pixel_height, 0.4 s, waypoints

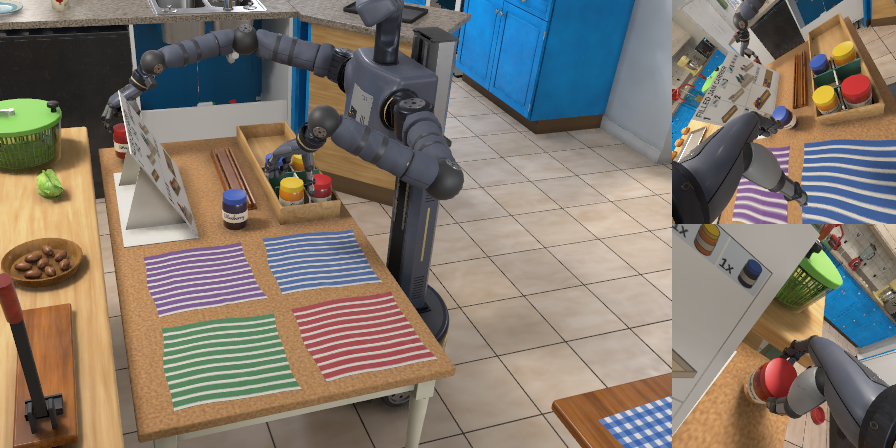R -603 922 2022, 0 100 0, -95 0 -31, 58, tips 15 11 125, 24 84 126, 6 84 125, -10 41 57, -22 41 51. L -55 823 1545, 0 100 0, 70 0 -71, 96, tips 15 12 123, 21 -106 124, 4 -106 125, -13 -107 122, -28 -104 102. Base. Camera 1035, 3 52 85, 100 -5 0

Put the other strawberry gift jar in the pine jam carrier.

R124101195500499501485t501523497i499486499m500488498r500501500l500500500 L295179213500500500500t500500500 B500500500
